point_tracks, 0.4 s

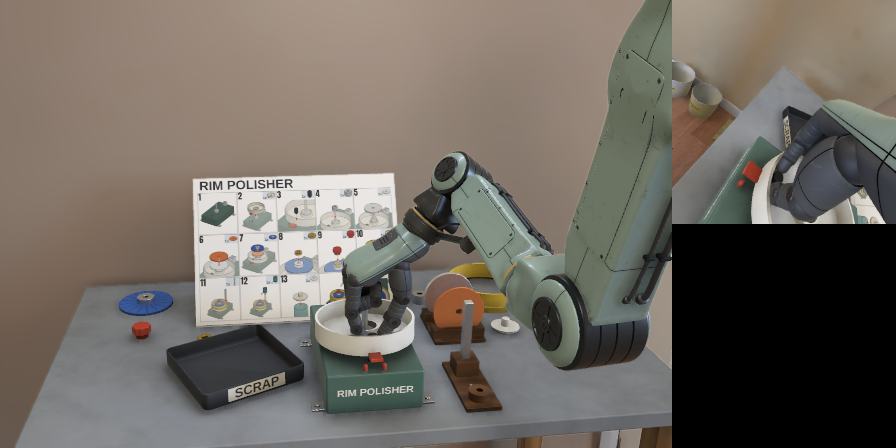R 56 161 1118, -4 93 35, -99 1 -14, 5, tips 19 39 148, 21 73 150, 8 54 76, -14 51 68. Base. Camera 643, 1 -94 -34
0: (376.4, 256.3, 1.075)
1: (380.0, 328.4, 1.120)
2: (363.7, 328.9, 1.116)
3: (0.019, 0.039, 0.148)
4: (0.021, 0.073, 0.150)
5: (0.008, 0.054, 0.076)
6: (-0.014, 0.051, 0.068)
base: (0.000, 0.000, 0.000)

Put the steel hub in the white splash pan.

0: (376.3, 255.6, 1.073)
1: (381.3, 327.8, 1.118)
2: (362.2, 328.5, 1.113)
3: (0.020, 0.036, 0.148)
4: (0.020, 0.076, 0.150)
5: (0.008, 0.053, 0.081)
6: (-0.014, 0.050, 0.074)
